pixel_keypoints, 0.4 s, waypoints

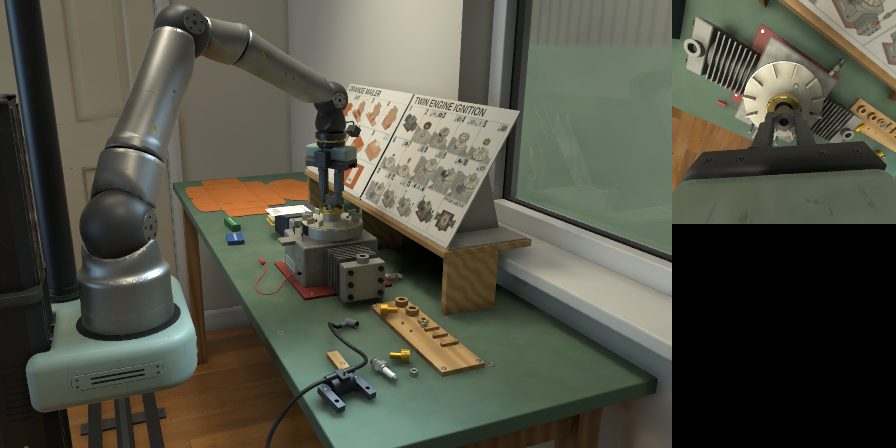R -11 -60 1405, 1 96 29, 84 15 -52, 26. Base. Camera 539, 0 -96 -29

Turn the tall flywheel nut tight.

R494382501482459496508460507 B500500500
